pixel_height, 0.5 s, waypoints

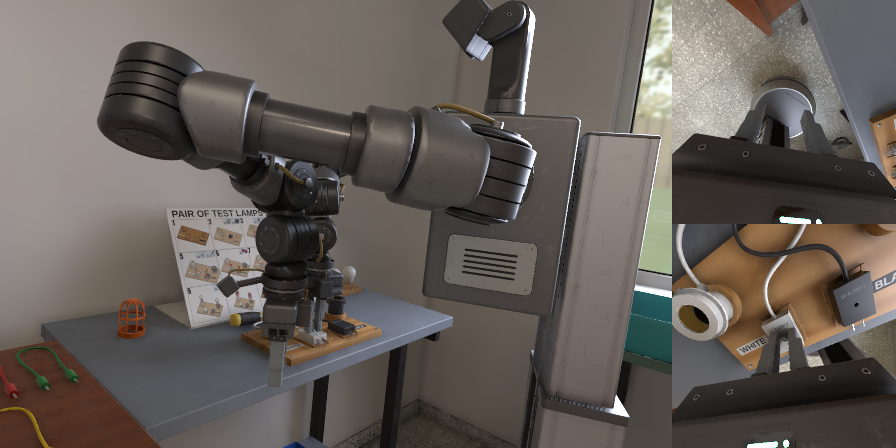R -19 353 977, 0 100 0, 85 0 52, 13. L -63 320 676, 0 100 0, -3 0 100, 50. Base. Camera 403, 1 12 99, 100 -9 0

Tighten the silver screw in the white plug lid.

R311325050500370500500 L276368083500501499500 B500500500
